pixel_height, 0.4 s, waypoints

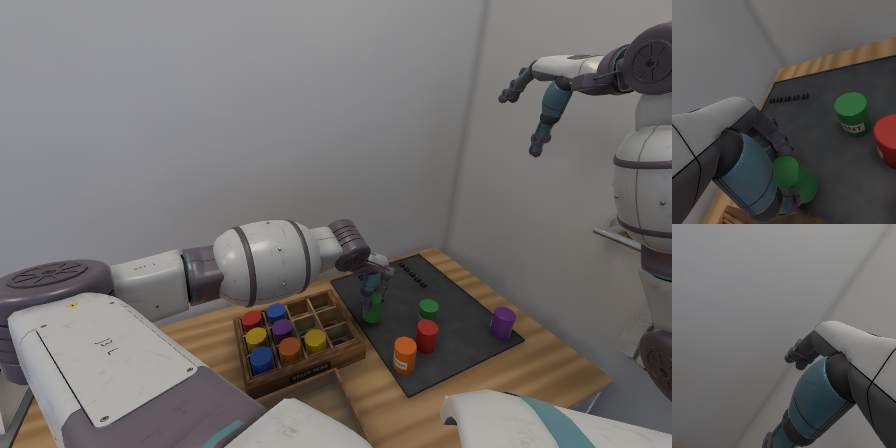R 370 124 645, -7 82 57, -11 -57 81, 119, tips 21 -14 152, 30 130 154, 6 130 155. L 81 563 630, 0 100 0, -47 0 -88, 41, tips 21 -26 153, 34 -87 154, 8 -88 154. Base. Camera 663, -1 48 88, 100 3 0

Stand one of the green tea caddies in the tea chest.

R522119539t500500500i500500500m500500500 L351281167500496500485t501485497i499509498m500508498 B500500500
